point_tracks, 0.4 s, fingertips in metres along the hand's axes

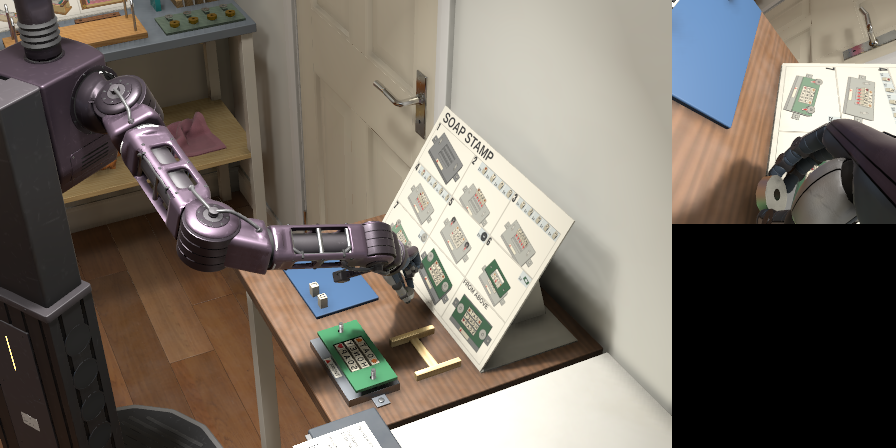R 123 117 1722, 39 77 50, 7 -57 82, 22, tips 13 21 104, 21 56 105, 6 55 105, -8 34 49, -18 34 45. Base. Camera 1140, -3 -82 -57
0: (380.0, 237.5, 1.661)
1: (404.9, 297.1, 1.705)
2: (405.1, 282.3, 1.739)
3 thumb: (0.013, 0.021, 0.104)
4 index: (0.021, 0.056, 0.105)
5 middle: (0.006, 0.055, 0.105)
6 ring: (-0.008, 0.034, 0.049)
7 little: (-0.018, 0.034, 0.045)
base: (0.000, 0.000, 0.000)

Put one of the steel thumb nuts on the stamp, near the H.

0: (366.3, 253.8, 1.586)
1: (387.1, 318.3, 1.626)
2: (392.8, 309.0, 1.645)
3 thumb: (0.015, 0.039, 0.099)
4 index: (0.019, 0.046, 0.103)
5 middle: (0.005, 0.047, 0.102)
6 ring: (-0.008, 0.034, 0.048)
7 little: (-0.018, 0.035, 0.043)
